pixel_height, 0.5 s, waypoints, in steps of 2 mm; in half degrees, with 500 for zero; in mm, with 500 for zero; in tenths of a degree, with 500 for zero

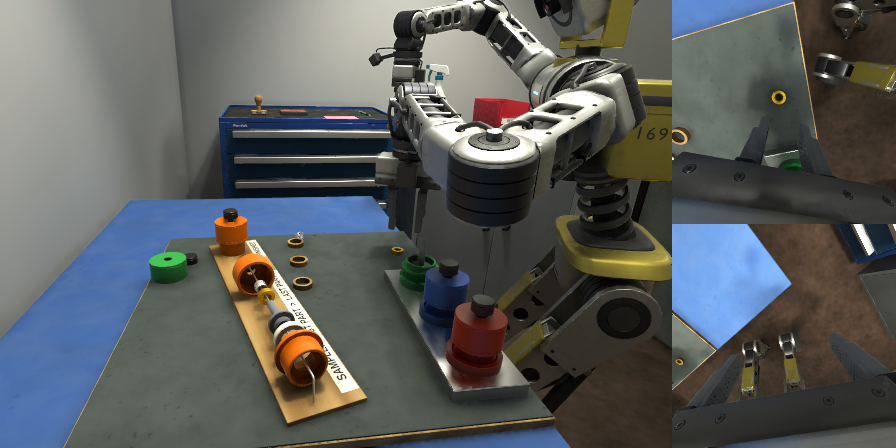R 169 125 1098, 0 100 0, 31 0 95, 110. L 132 268 719, 0 100 0, 95 0 -31, 35. Base. Camera 1170, 1 35 94, 100 -3 0

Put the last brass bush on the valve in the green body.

R401116522 L397240429500500500500 B500500500
